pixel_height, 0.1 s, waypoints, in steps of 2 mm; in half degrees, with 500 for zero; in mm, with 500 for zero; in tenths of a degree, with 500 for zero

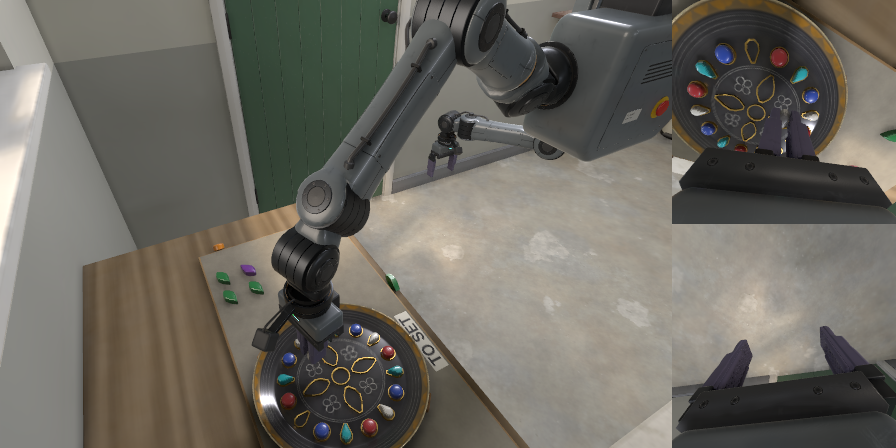R 420 833 1355, 0 100 0, -88 0 -47, 94. L -40 561 360, 0 100 1, -67 -1 74, 13. Base. Camera 1410, 0 64 77, 100 1 0

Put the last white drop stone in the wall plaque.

R440169289500500500500 L305376424499493500497 B500500500
